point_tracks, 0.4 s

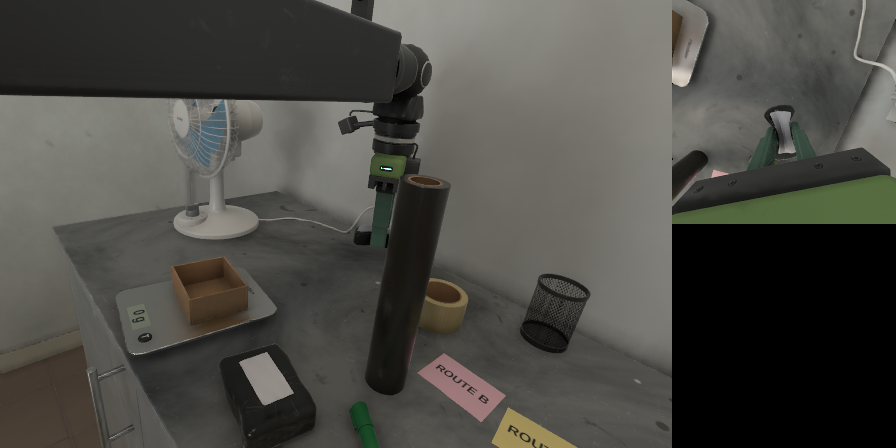R 75 19 614, -8 91 40, 26 -37 89, 26. Camera 327, 11 -92 -38
0: (389.2, 165.3, 0.566)
1: (376.8, 239.7, 0.593)
2: (381.0, 229.0, 0.634)

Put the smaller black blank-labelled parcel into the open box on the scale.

0: (364.5, 165.8, 0.545)
1: (351.4, 242.5, 0.573)
2: (359.9, 232.4, 0.612)
